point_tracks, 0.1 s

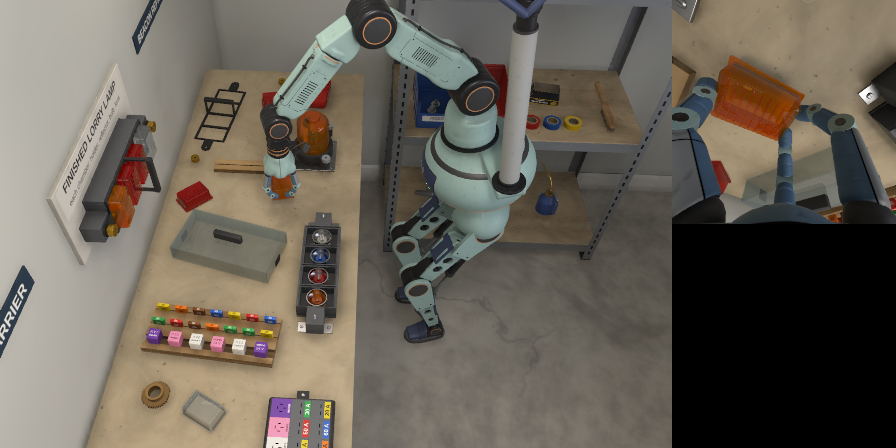R -156 -96 1761, -1 66 76, 14 75 -65, 68, tips 0 -83 144, 17 11 147, -18 12 147. Base. Camera 1323, 0 -65 -76
0: (278.0, 158.8, 1.670)
1: (279.2, 178.9, 1.789)
2: (281.9, 200.6, 1.732)
3: (0.000, -0.083, 0.144)
4: (0.017, 0.011, 0.147)
5: (-0.018, 0.012, 0.147)
base: (0.000, 0.000, 0.000)

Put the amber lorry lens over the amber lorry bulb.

0: (281.1, 158.5, 1.626)
1: (280.0, 181.0, 1.739)
2: (287.1, 198.9, 1.695)
3: (0.000, -0.068, 0.149)
4: (0.013, 0.002, 0.143)
5: (-0.013, 0.002, 0.144)
